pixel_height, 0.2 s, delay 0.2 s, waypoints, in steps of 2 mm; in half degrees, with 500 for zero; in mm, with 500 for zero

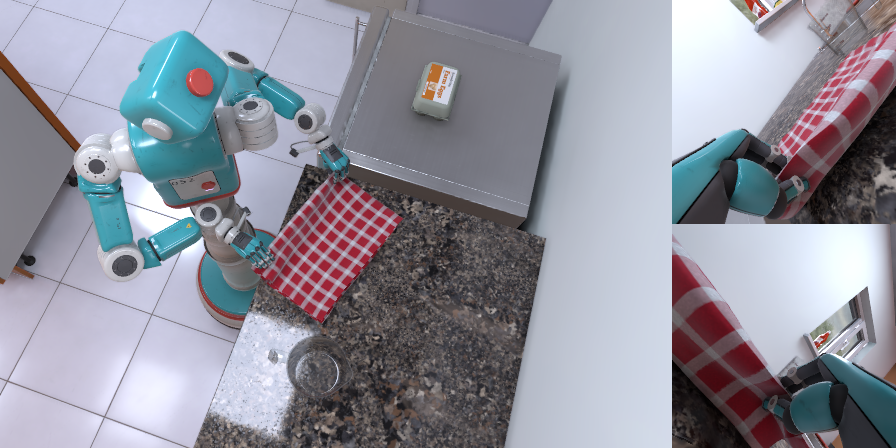R -119 1162 356, 62 66 -43, 54 -75 -38, 0, tips 10 22 82, 15 32 83, 2 32 83, -9 31 81, -18 30 72. L 33 1161 553, 15 92 -35, -63 37 68, 0, tips 12 -17 81, 14 -27 81, 3 -26 81, -8 -28 81, -17 -30 72. Camera 2122, 2 93 36, 100 -3 0

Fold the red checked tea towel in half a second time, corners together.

R266258470504500506499t506536474i494477484m501488493r501497499l500500500 L332181470511498509500t504466480i496517487m501508495r500500500
